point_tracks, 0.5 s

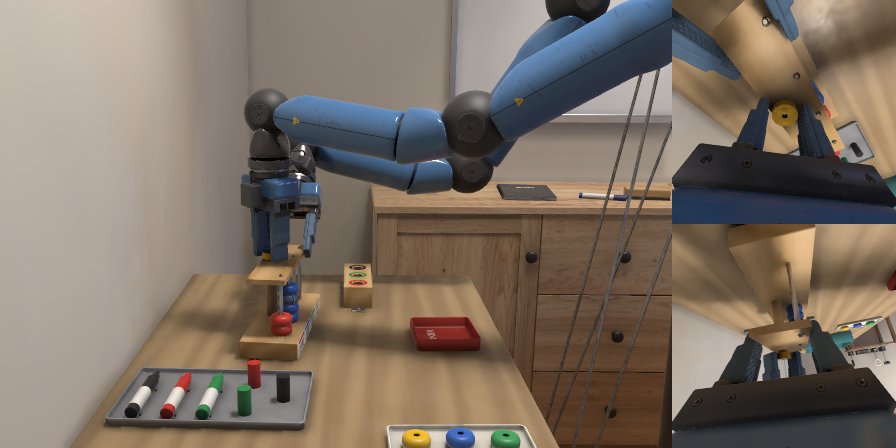R -84 41 1285, -8 85 -52, 99 2 -12, 58. L -106 43 1209, 0 97 22, 65 17 -74, 38. Base. Camera 1213, 0 -97 -22
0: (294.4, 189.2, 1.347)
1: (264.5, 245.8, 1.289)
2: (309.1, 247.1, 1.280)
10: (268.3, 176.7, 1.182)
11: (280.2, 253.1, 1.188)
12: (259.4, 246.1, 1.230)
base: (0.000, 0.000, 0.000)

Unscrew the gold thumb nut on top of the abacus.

0: (294.4, 189.2, 1.347)
1: (267.9, 245.9, 1.289)
2: (305.7, 247.0, 1.281)
10: (268.5, 176.5, 1.182)
11: (261.4, 253.7, 1.183)
12: (277.7, 245.2, 1.235)
